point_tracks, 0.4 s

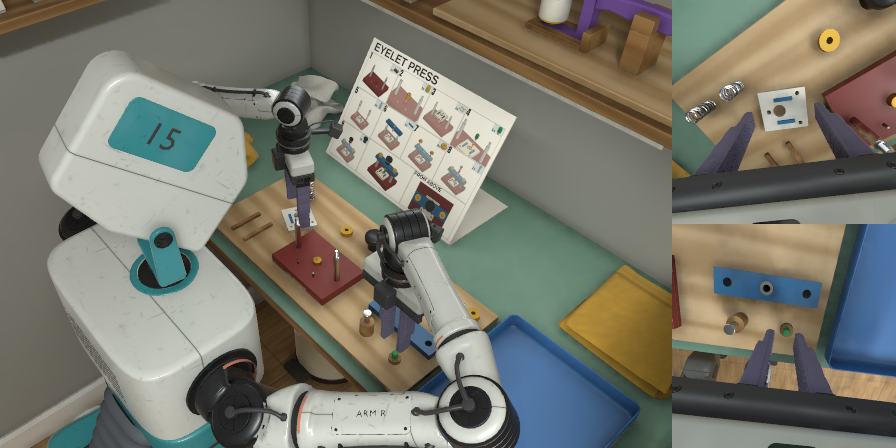R 103 197 1176, 0 72 70, 65 53 -55, 28. L -82 -36 1457, 1 73 69, 29 66 -69, 86. Base. Camera 1031, -1 -72 -69
0: (398.6, 291.5, 1.092)
1: (384.7, 327.7, 1.189)
2: (404.0, 344.8, 1.163)
10: (294.4, 162.6, 1.375)
11: (303.4, 222.4, 1.421)
12: (290.9, 191.0, 1.494)
base: (0.000, 0.000, 0.000)

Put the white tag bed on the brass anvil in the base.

0: (399.1, 298.0, 1.101)
1: (385.6, 333.9, 1.197)
2: (404.7, 350.9, 1.170)
10: (294.2, 162.2, 1.375)
11: (303.3, 222.0, 1.421)
12: (290.8, 190.8, 1.495)
